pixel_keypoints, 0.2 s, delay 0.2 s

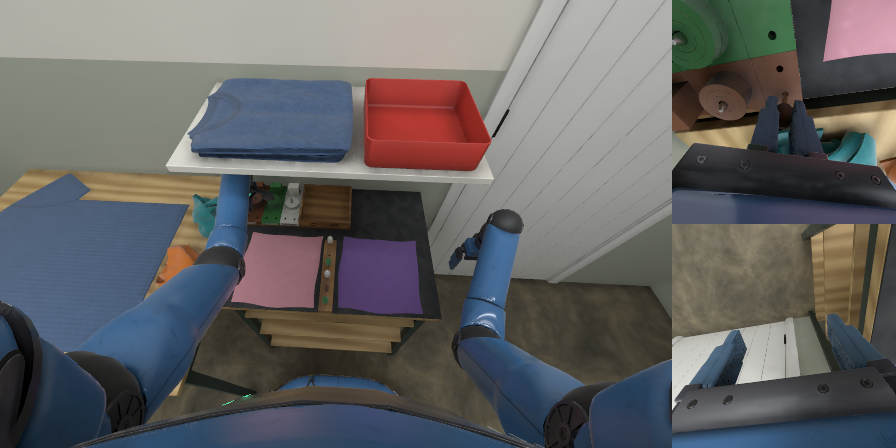R 421 130 856, 0 58 81, -100 -4 3, 94. L -314 -47 938, -18 50 84, -42 74 -53, 17. Head 3 54. Camera 794, 0 -58 -81

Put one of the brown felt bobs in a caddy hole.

R648530500649561500613558500 L405449505407484507412476501 E501500
